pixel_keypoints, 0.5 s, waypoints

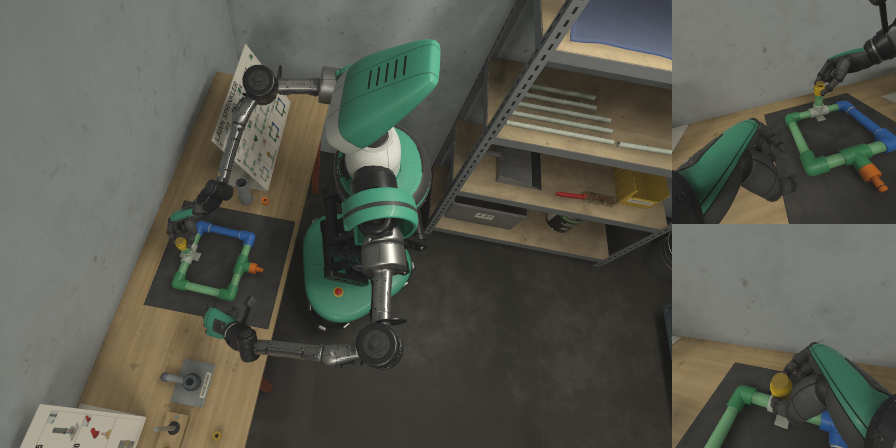R -477 58 1264, -18 89 43, -97 -22 5, 17, tips 14 24 124, 15 67 125, 7 45 62, -10 43 56, -22 42 51. L -325 243 1195, -5 -10 99, 97 21 7, 23, tips 15 -20 125, 15 -73 126, 6 -43 74, -10 -40 66, -21 -39 59. Base. Camera 1305, 7 -42 -90

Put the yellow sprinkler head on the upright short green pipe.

R346474501349527501343525500t502513497i502487497m500500500r500500500l501499500 L379642500395624500383620500t500500500i500500500m500500500r500500499l499500499 B500500500
